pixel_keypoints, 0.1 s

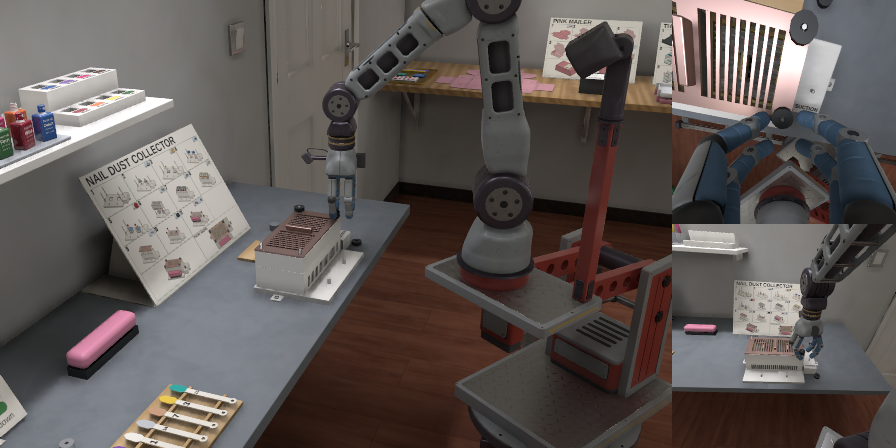R 14 -35 1643, 1 91 40, 10 -40 91, 29, tips 18 -23 147, 18 22 147, -18 21 146, -18 -20 146. Base. Camera 1530, 0 -92 -40

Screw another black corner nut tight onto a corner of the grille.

R504400505508478508500469502t500501500i500500500m500501500r500499500
